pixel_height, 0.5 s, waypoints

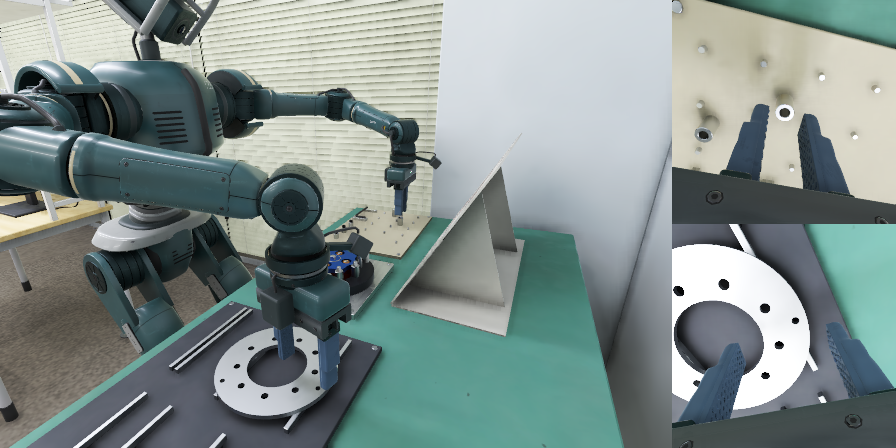R -46 310 351, 0 100 0, 74 0 -68, 65. L 170 316 946, -1 100 1, -47 0 -89, 25. Base. Camera 363, -1 35 94, 100 3 0

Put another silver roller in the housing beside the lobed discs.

R305360054 L399214029499500500500 B500500500
